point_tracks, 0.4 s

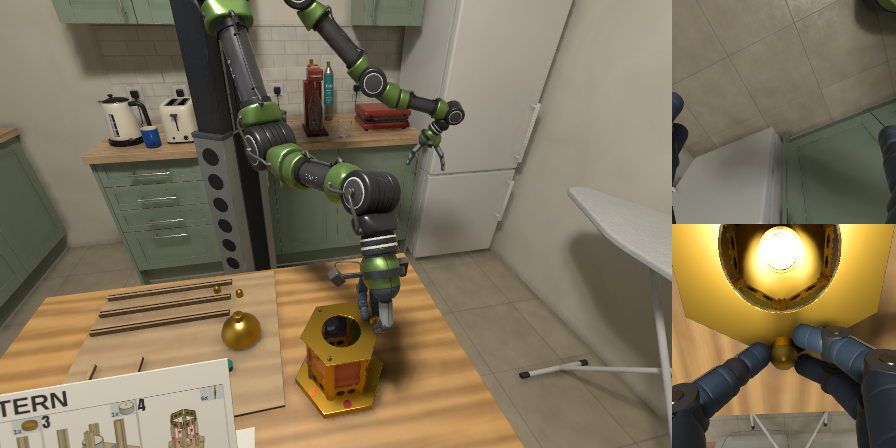R 70 174 584, -2 83 56, -26 -54 80, 15, tips 0 -18 145, 12 14 147, -12 14 147. L 390 -260 1386, -1 84 54, -95 -18 26, 126, tips 0 75 145, 12 -74 147, -12 -74 147. Base. Camera 1484, 1 -84 -54
0: (379.4, 268.6, 0.517)
1: (376.5, 325.3, 0.570)
2: (369.8, 310.6, 0.598)
3: (0.000, -0.018, 0.145)
4: (0.012, 0.014, 0.147)
5: (-0.012, 0.014, 0.147)
10: (429.4, 136.0, 1.321)
11: (407.7, 161.0, 1.405)
12: (442.0, 165.5, 1.367)
13: (0.000, 0.075, 0.145)
14: (0.012, -0.074, 0.147)
15: (-0.012, -0.074, 0.147)
base: (0.000, 0.000, 0.000)

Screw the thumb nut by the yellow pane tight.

0: (378.5, 268.1, 0.517)
1: (372.7, 322.3, 0.574)
2: (372.5, 313.6, 0.591)
3: (0.000, -0.010, 0.142)
4: (0.012, 0.009, 0.145)
5: (-0.012, 0.009, 0.144)
10: (429.4, 136.0, 1.321)
11: (407.8, 161.1, 1.405)
12: (442.1, 165.5, 1.367)
base: (0.000, 0.000, 0.001)
